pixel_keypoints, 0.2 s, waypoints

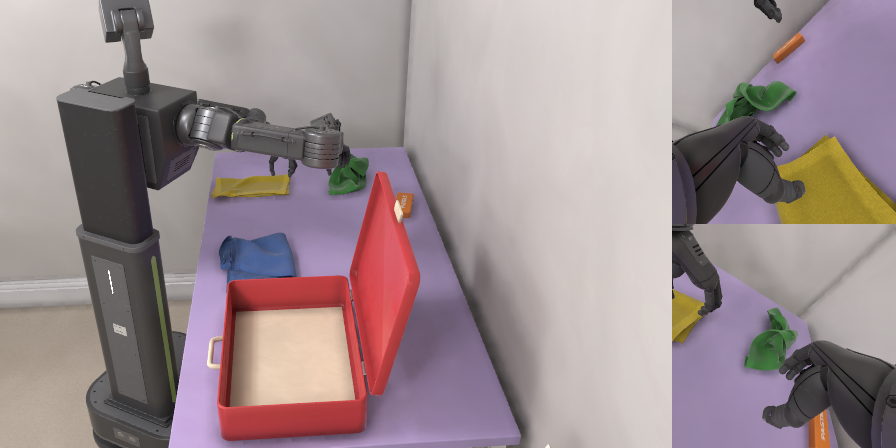R -9 -175 2174, -1 86 51, 37 -47 80, 45, tips 12 11 105, 18 68 106, 4 68 105, -11 68 102, -23 70 92. L -184 -172 2349, -9 86 50, -99 -3 -13, 42, tips 13 -12 104, 18 -67 105, 3 -67 105, -11 -67 102, -23 -68 92. Base. Camera 1097, 0 -86 -51

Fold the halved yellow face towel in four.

R496362500493421502499410498t500500500i500500500m500500500r500500500l500500499 L448381504436429503456430504t499501500i500501500m500499500r500501500l500500500 B500500501
